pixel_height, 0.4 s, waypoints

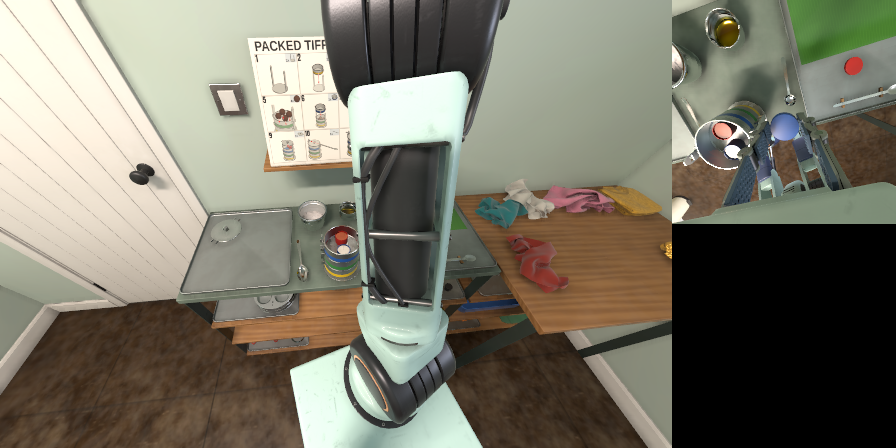R 151 499 462, 1 100 1, 100 -1 8, 46. Base. Head -20 48. Camera 689, 0 74 67, 100 0 0

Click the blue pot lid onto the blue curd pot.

R358217228499502501492 B500500500 E502499
